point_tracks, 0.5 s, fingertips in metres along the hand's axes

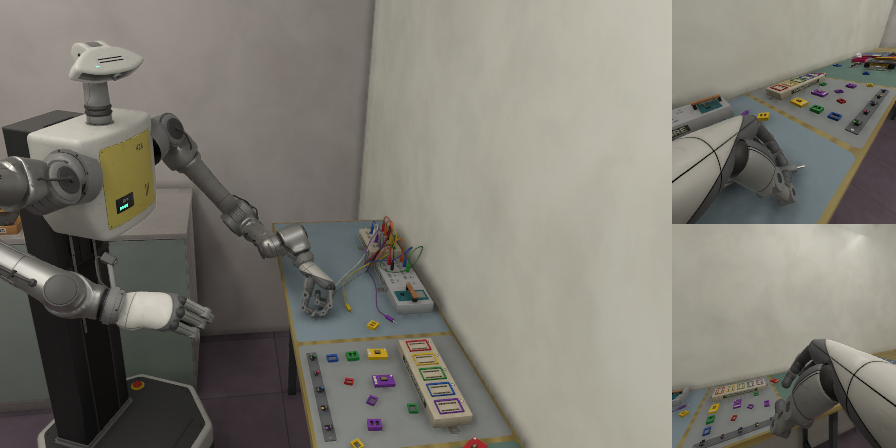R -254 184 1037, 53 43 73, 83 -11 -54, 8, tips 17 33 122, 19 68 124, 7 46 80, -11 44 71. L -60 255 1549, -17 98 -6, -96 -16 22, 0, tips 18 -40 122, 20 -60 123, 7 -47 75, -11 -43 67. Base. Camera 901, 5 -90 -42
0: (150.9, 299.7, 0.950)
1: (195.0, 320.9, 1.045)
2: (205.5, 320.6, 1.029)
3 thumb: (0.017, 0.033, 0.122)
4 index: (0.019, 0.068, 0.124)
5 middle: (0.007, 0.046, 0.080)
6 ring: (-0.011, 0.044, 0.071)
10: (321.1, 271.5, 1.556)
11: (310.3, 313.0, 1.552)
12: (317.1, 314.3, 1.547)
13 thumb: (0.018, -0.040, 0.122)
14 index: (0.020, -0.060, 0.123)
15 middle: (0.007, -0.047, 0.075)
16 ring: (-0.011, -0.043, 0.067)
base: (0.000, 0.000, 0.000)

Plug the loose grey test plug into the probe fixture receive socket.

0: (150.8, 299.6, 0.950)
1: (195.0, 320.8, 1.045)
2: (205.4, 320.6, 1.029)
3 thumb: (0.017, 0.033, 0.123)
5 middle: (0.007, 0.047, 0.080)
10: (321.8, 263.0, 1.545)
11: (310.9, 304.7, 1.540)
12: (317.7, 306.0, 1.536)
13 thumb: (0.019, -0.050, 0.118)
14 index: (0.021, -0.051, 0.119)
15 middle: (0.007, -0.047, 0.069)
16 ring: (-0.011, -0.045, 0.061)
